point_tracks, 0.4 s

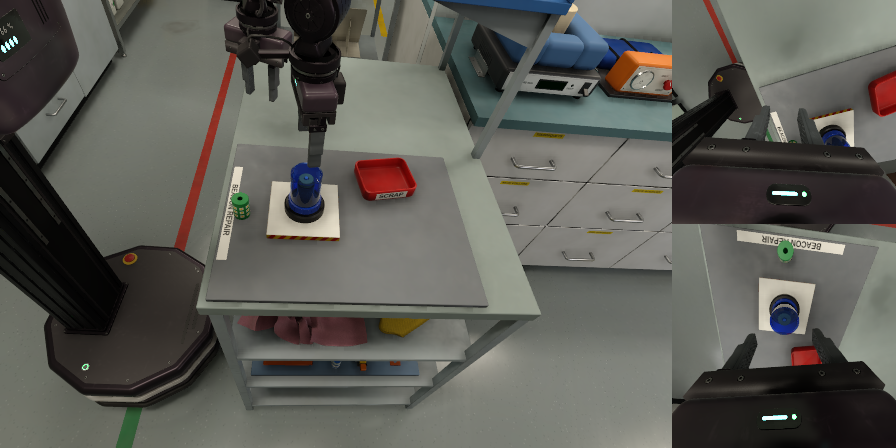R -44 -136 596, -11 61 78, -22 -78 58, 80. L -148 -266 720, -11 60 79, 93 34 -13, 40. Base. Camera 1436, 11 -61 -79
0: (312.8, 71.7, 0.502)
1: (313.9, 161.0, 0.567)
2: (302.9, 121.3, 0.625)
10: (257.2, 27.0, 0.626)
11: (274.3, 93.7, 0.717)
12: (247.1, 85.0, 0.724)
base: (0.000, 0.000, 0.000)

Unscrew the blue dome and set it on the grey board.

0: (310.0, 118.7, 0.562)
1: (310.9, 194.4, 0.628)
2: (300.7, 155.0, 0.685)
10: (257.5, 27.4, 0.626)
11: (274.6, 94.0, 0.717)
12: (247.3, 85.2, 0.724)
